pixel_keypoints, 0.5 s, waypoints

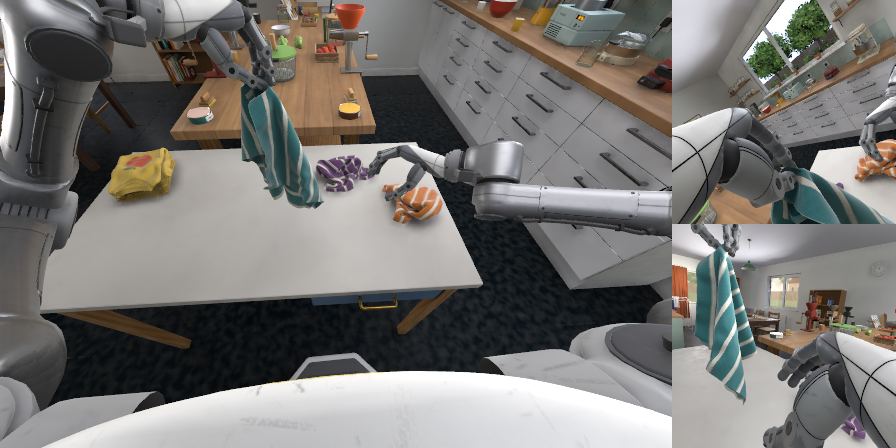R 112 -100 552, -65 50 58, -49 -85 18, 59, tips 12 14 134, 25 88 136, 7 89 135, -11 89 131. L -130 -247 389, 30 31 90, -65 76 -4, 0, tips 18 -48 132, 25 -62 135, 6 -60 134, -11 -57 131. Base. Camera 1412, 0 -60 -80

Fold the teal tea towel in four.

R577396555539458509527415533t500500500i500500500m500499500r500499500 L353129434t501488495i498510496m500502499r500500500 B500500500
